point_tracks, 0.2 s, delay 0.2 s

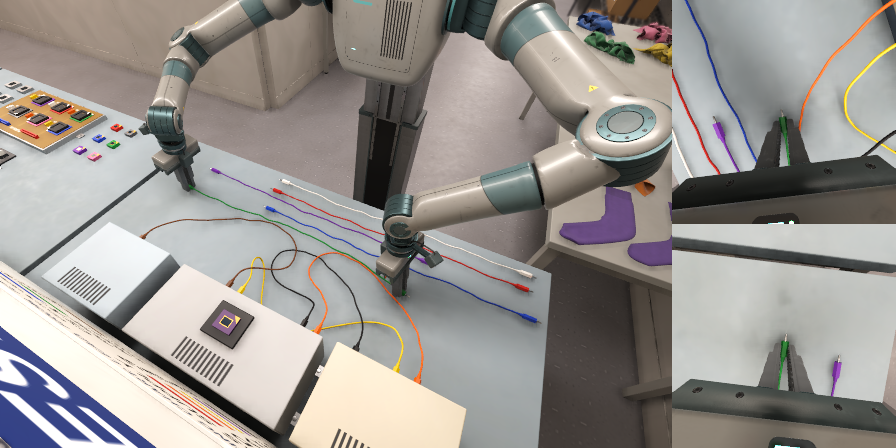R -489 -129 1007, -16 54 82, 49 -68 54, 12. L 163 165 781, 13 70 70, -65 59 -47, 12. Base. Camera 729, 1 -62 -78
0: (178.0, 158.1, 0.908)
1: (183.9, 187.2, 0.998)
2: (191.3, 181.2, 1.016)
10: (399.4, 258.6, 0.697)
11: (394.9, 291.7, 0.774)
12: (401.8, 283.0, 0.789)
base: (0.000, 0.000, 0.000)

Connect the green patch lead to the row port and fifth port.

0: (172.5, 149.4, 0.863)
1: (180.4, 180.4, 0.954)
2: (184.5, 176.2, 0.966)
10: (395.0, 248.1, 0.665)
11: (391.2, 282.4, 0.744)
12: (396.6, 277.3, 0.753)
